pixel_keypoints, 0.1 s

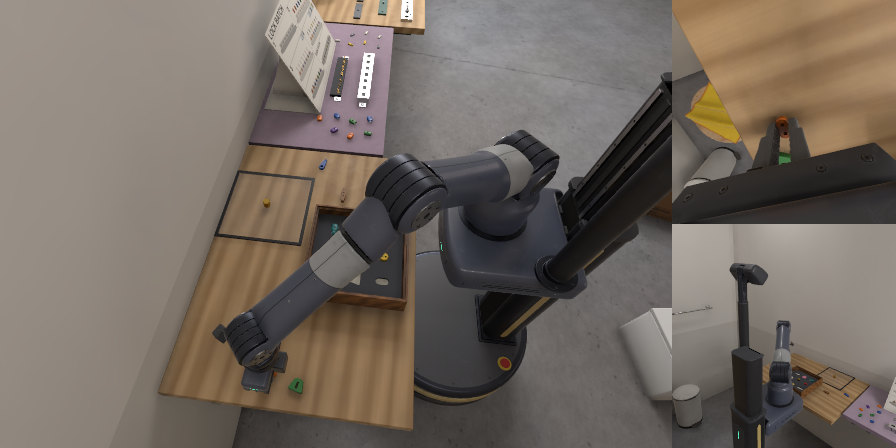R -140 310 813, -1 56 83, 16 -82 56, 15. Base. Camera 871, 1 -56 -83

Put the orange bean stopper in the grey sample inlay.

R431676469437713475440693471 B500500500
